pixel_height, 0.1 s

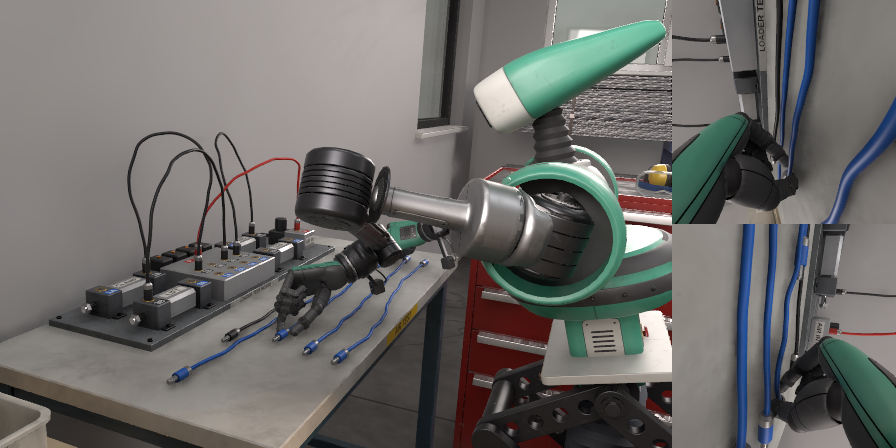R 162 401 1471, -10 63 77, -99 -1 -12, 0, tips 15 37 125, 15 61 127, 7 44 74, -10 40 66, -21 39 59. L -61 402 979, -35 63 -70, 90 1 -44, 2, tips 14 -36 124, 15 -63 126, 6 -43 74, -10 -40 66, -22 -40 60. Base. Camera 413, 1 21 98, 100 -5 0

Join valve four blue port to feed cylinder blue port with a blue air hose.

R391255015500501499501t500505500i501489499m500500500r500500500l500500500 L289325014500500499498t500496500i501509499m500500499r500500500l500500500 B500500500
